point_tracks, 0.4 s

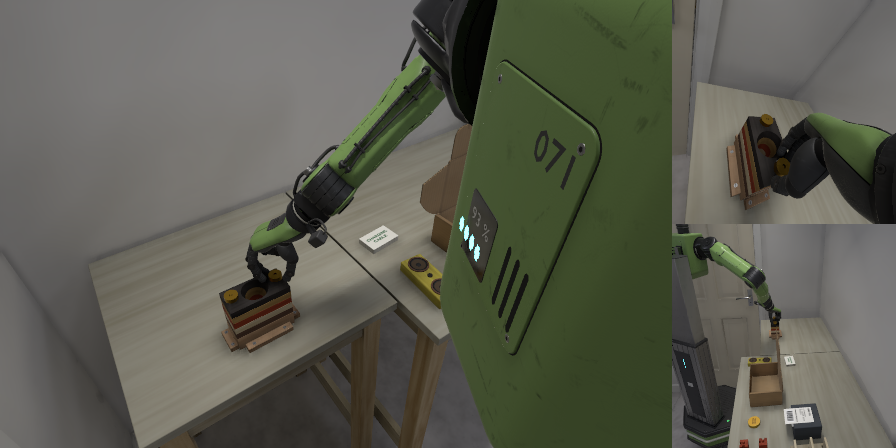R -115 96 783, 1 78 63, -99 -9 13, 29, tips 15 26 124, 24 70 125, 6 69 125, -10 40 66. Base. Camera 686, -2 -78 -62
0: (267.2, 224.5, 0.708)
1: (287.0, 274.8, 0.780)
2: (262.1, 272.0, 0.787)
3: (0.015, 0.026, 0.124)
4: (0.024, 0.070, 0.125)
5: (0.006, 0.069, 0.125)
6: (-0.010, 0.040, 0.066)
base: (0.000, 0.000, 0.000)

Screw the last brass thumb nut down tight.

0: (268.7, 223.4, 0.709)
1: (284.9, 270.5, 0.789)
2: (263.1, 274.3, 0.780)
3: (0.015, 0.027, 0.124)
4: (0.024, 0.065, 0.125)
5: (0.006, 0.065, 0.125)
6: (-0.010, 0.040, 0.065)
